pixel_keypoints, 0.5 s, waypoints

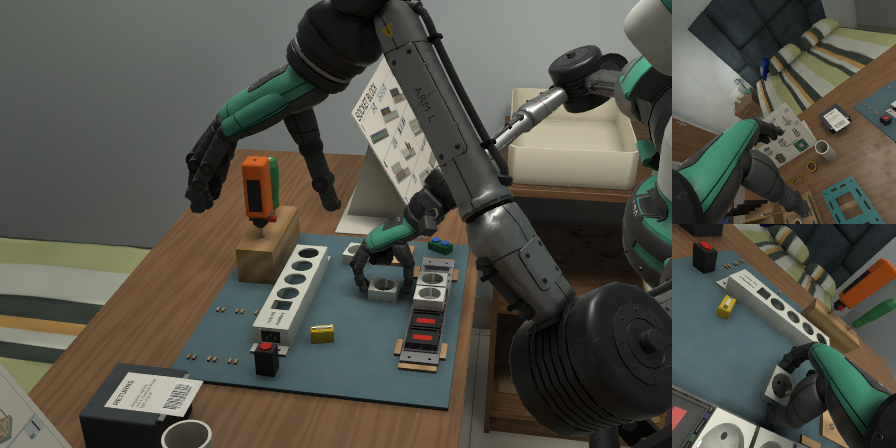R 86 108 1417, 3 89 45, -97 -9 23, 59, tips 15 10 125, 24 83 126, 6 83 126, -10 40 66, -22 39 60. L -63 -27 747, 3 89 46, 98 7 -19, 96, tips 15 12 123, 21 -106 124, 4 -106 125, -13 -107 122, -28 -104 102. Base. Camera 775, -3 -89 -45

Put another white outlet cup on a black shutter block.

R547499500562591502533586498t500507500i499490500m500489500r500500499l501500499 L423269501493460500374450500 B500500500
